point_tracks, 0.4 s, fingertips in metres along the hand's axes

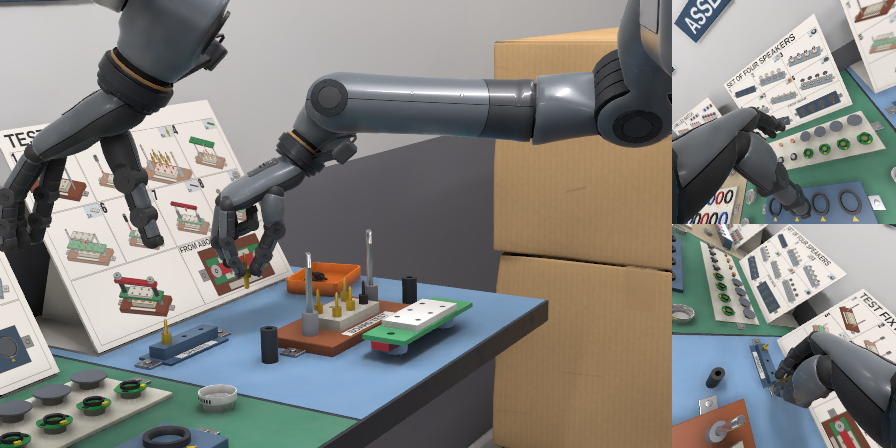R -108 49 1349, -5 98 19, -98 -2 -17, 2, tips 17 38 123, 24 57 124, 6 56 125, -14 43 57. L -221 8 985, 3 98 20, 98 2 -22, 96, tips 17 13 122, 29 -106 123, 6 -107 125, -18 -107 121. Camera 419, -3 -98 -20
0: (250.7, 166.3, 1.326)
1: (256.2, 263.4, 1.351)
2: (237.9, 263.2, 1.347)
3 thumb: (0.017, 0.038, 0.123)
4 index: (0.024, 0.057, 0.124)
5 middle: (0.006, 0.056, 0.125)
6 ring: (-0.014, 0.043, 0.057)
10: (77.4, 97.3, 0.960)
11: (148.5, 232.9, 0.972)
12: (28.4, 230.5, 0.997)
13 thumb: (0.017, 0.013, 0.122)
14 index: (0.029, -0.106, 0.123)
15 middle: (0.006, -0.107, 0.125)
16 ring: (-0.018, -0.107, 0.121)

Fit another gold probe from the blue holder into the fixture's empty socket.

0: (316.1, 165.0, 1.359)
1: (319.7, 259.7, 1.384)
2: (303.9, 259.6, 1.381)
3 thumb: (0.018, 0.047, 0.120)
4 index: (0.024, 0.053, 0.123)
5 middle: (0.006, 0.051, 0.123)
6 ring: (-0.013, 0.042, 0.057)
10: (76.9, 97.4, 0.960)
11: (148.1, 233.1, 0.972)
12: (27.9, 230.7, 0.997)
